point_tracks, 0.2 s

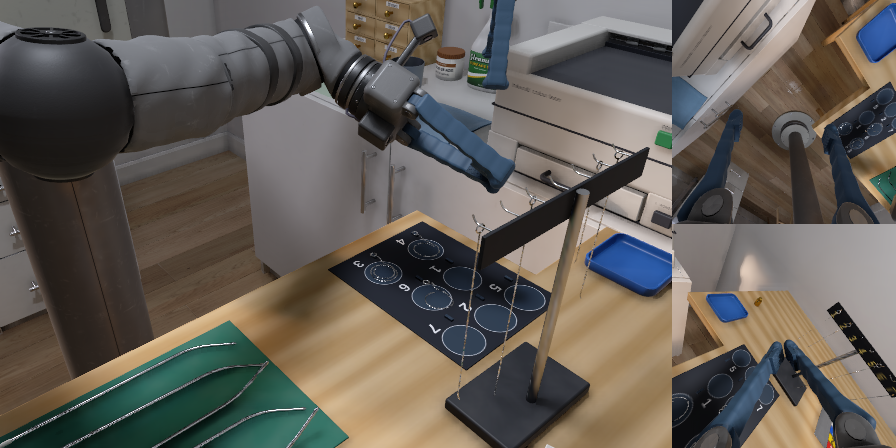R 172 -53 643, 81 57 -15, -1 -23 -97, 2. L 235 -235 890, 1 84 54, -19 54 -82, 124. Camera 477, -1 -84 -54
0: (402.7, 112.5, 0.660)
1: (493.1, 176.2, 0.654)
2: (498.2, 169.8, 0.632)
10: (505.8, -21.8, 0.825)
11: (495.1, 80.8, 0.831)
12: (492.9, 49.7, 0.950)

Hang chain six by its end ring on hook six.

0: (393.6, 117.7, 0.671)
1: (477.0, 186.3, 0.672)
2: (481.8, 182.3, 0.647)
10: (505.8, -21.8, 0.825)
11: (495.1, 80.8, 0.831)
12: (493.0, 49.6, 0.949)
